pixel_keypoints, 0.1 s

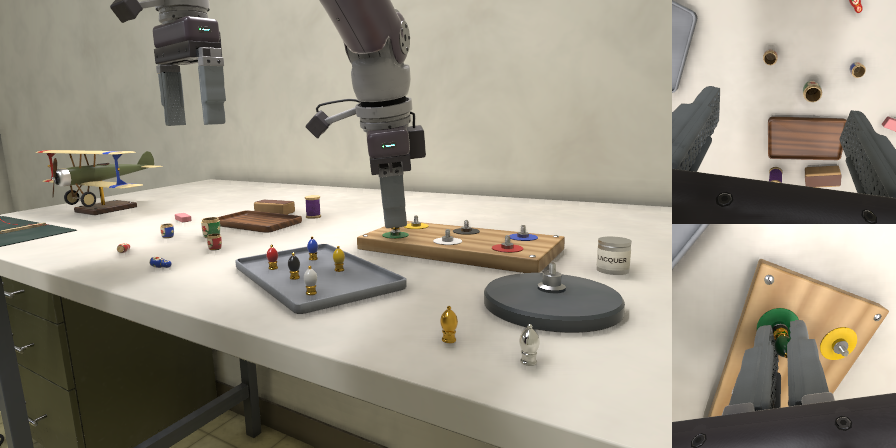R 79 -12 701, 14 92 37, 4 -38 92, 13. L -198 -149 723, 4 98 21, -71 -12 70, 94. Camera 188, -4 -98 -21

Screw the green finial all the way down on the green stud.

R548355498554490511561481490 L349202499338340499380337499
